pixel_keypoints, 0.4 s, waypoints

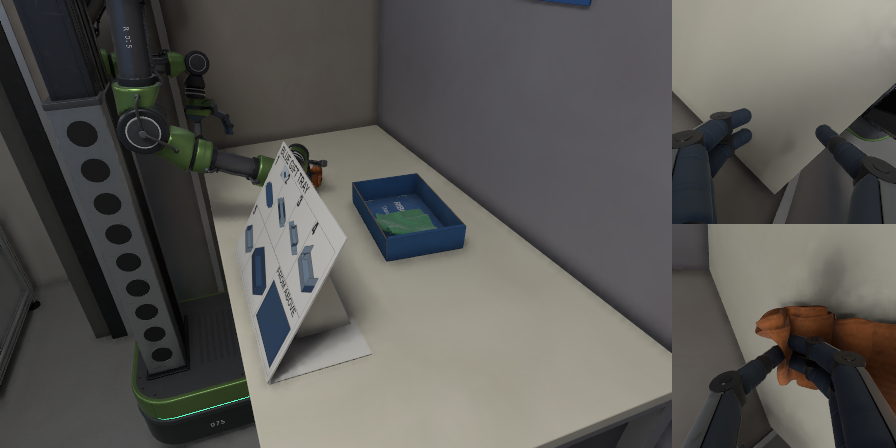R -90 -167 1339, 15 10 98, -7 99 -9, 1, tips 0 -7 147, 12 12 147, -12 10 147. L -384 -283 1439, 38 69 61, -57 69 -43, 66, tips 0 42 146, 12 -41 146, -12 -41 147. Base. Camera 625, -4 -85 -53

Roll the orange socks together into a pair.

R462390502470411500470416500t500521489i500485494m500484493 L363324500373384499393358502t500500500i500500500m500500500 B500500500
